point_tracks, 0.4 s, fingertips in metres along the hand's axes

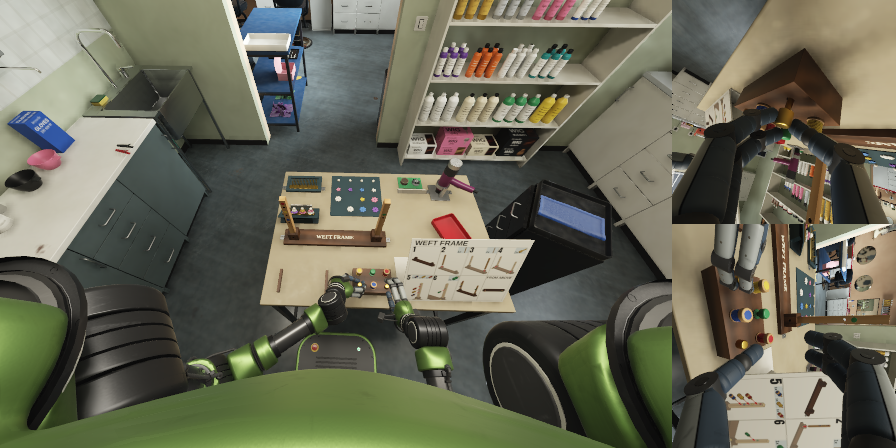R 186 223 775, -17 -47 87, -2 -88 -48, 45, tips 0 -32 146, 12 30 146, -12 30 146. L 92 234 879, 64 10 76, -60 -54 59, 7, tips 0 13 144, 12 -15 147, -12 -8 145. Base. Camera 955, 0 -51 -86
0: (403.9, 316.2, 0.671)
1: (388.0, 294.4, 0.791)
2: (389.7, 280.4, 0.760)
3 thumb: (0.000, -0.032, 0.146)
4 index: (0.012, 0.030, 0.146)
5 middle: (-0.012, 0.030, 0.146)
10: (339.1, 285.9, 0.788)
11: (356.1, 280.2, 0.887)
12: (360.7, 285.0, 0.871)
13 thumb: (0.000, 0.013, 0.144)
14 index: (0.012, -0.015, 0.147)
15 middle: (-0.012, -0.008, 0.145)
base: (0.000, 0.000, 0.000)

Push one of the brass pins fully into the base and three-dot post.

0: (403.9, 316.3, 0.671)
1: (388.0, 294.4, 0.791)
2: (389.7, 280.4, 0.760)
3 thumb: (0.000, -0.031, 0.146)
5 middle: (-0.012, 0.031, 0.146)
10: (339.2, 283.2, 0.758)
11: (357.4, 278.2, 0.855)
12: (360.9, 281.8, 0.843)
13 thumb: (0.000, 0.007, 0.143)
14 index: (0.012, -0.005, 0.144)
